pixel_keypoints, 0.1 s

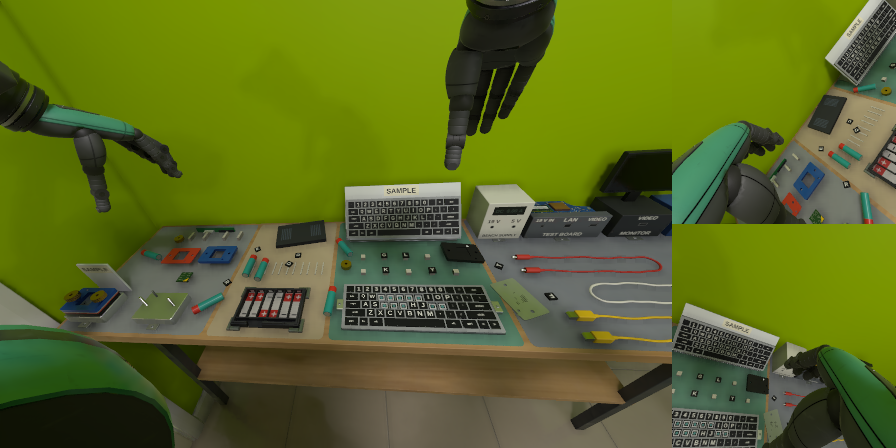R 149 -102 294, 9 79 60, 45 -57 68, 96, tips 15 -12 123, 21 106 124, 4 106 125, -13 107 122, -28 104 102. L -320 -62 399, 8 79 60, -44 57 -69, 96, tips 15 12 123, 21 -106 124, 4 -106 125, -13 -107 122, -28 -104 102. Base. Camera 448, -9 -79 -61

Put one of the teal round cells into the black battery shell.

R649176491615401493625351495 L254325495266469496337420497 B504487451
